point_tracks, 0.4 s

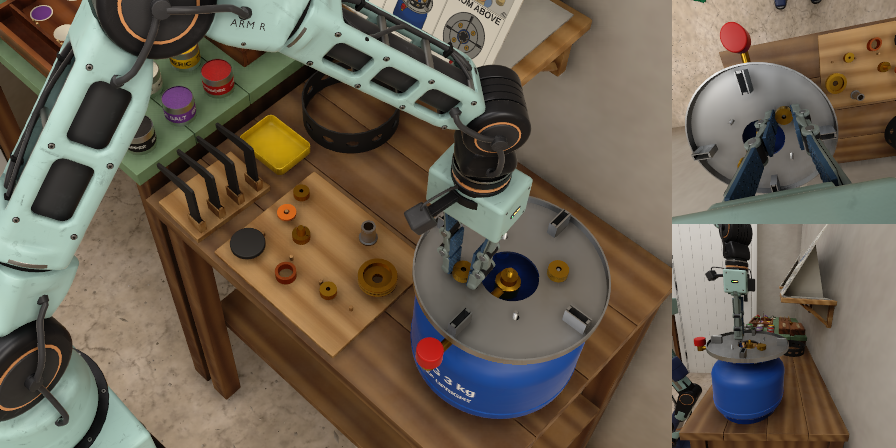R 155 49 1145, 2 56 83, -77 -52 37, 24. Camera 1214, -2 -57 -82
0: (473.9, 206.1, 1.046)
1: (478.7, 273.3, 1.137)
2: (448.8, 254.0, 1.153)

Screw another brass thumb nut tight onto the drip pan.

0: (473.7, 206.6, 1.046)
1: (481.8, 276.2, 1.135)
2: (445.0, 252.4, 1.155)
